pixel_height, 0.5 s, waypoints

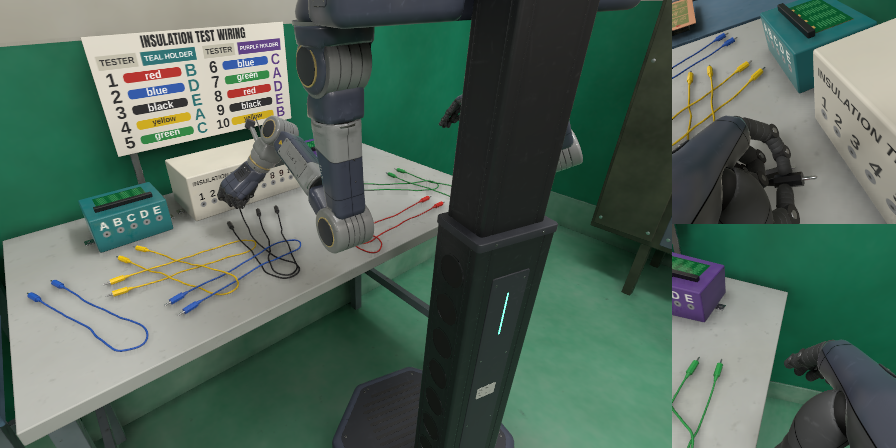R 363 378 1247, -36 91 -18, -46 0 89, 96, tips 15 -12 123, 21 106 124, 4 106 125, -13 107 122, -28 104 102. L -273 473 953, -15 91 40, 83 -11 55, 0, tips 17 -35 106, 24 -55 108, 6 -44 66, -9 -40 59, -21 -39 53. Base. Camera 532, -2 50 87, 100 3 0

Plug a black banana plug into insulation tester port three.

R454126153500500500500 L231205033502493497501t503487493i497511493m500499497r500499499l500498498 B499500500
